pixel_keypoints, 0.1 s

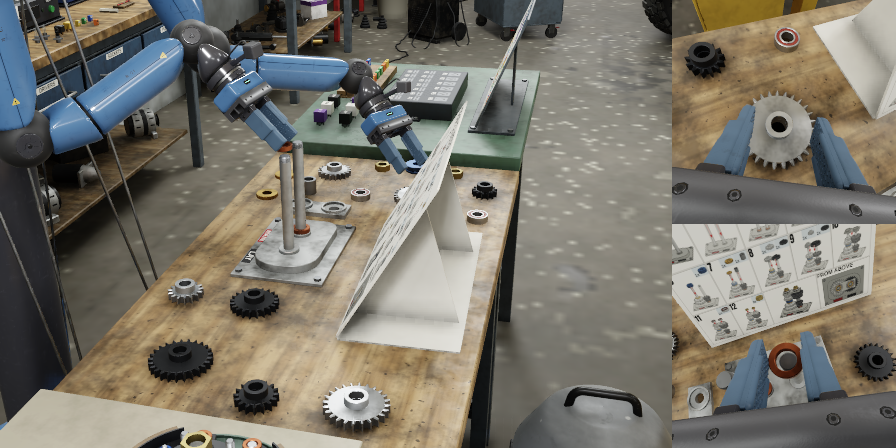R -92 -148 1480, 69 72 3, -39 40 -83, 32. L 156 -129 1805, 51 84 -20, -73 30 -61, 54. Base. Camera 734, -2 -90 -43

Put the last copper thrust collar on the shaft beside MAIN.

R398293500448366491443372509 L543337500562414500585399500 B500500500
